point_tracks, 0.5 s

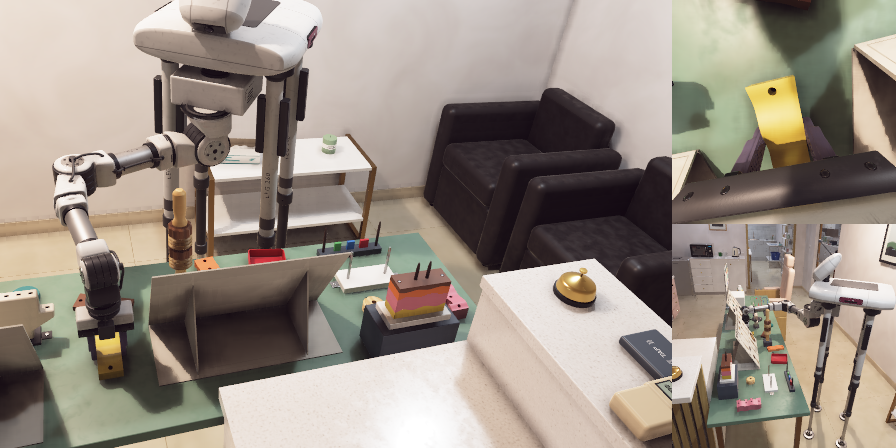R -499 279 1380, -12 83 55, 93 -10 36, 50. Base. Camera 1061, 12 -83 -55
0: (103.3, 309.1, 1.314)
1: (90.9, 352.9, 1.367)
2: (124.5, 347.4, 1.392)
base: (0.000, 0.000, 0.000)

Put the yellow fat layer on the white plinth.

0: (98.9, 264.6, 1.253)
1: (88.7, 311.9, 1.308)
2: (118.6, 307.8, 1.329)
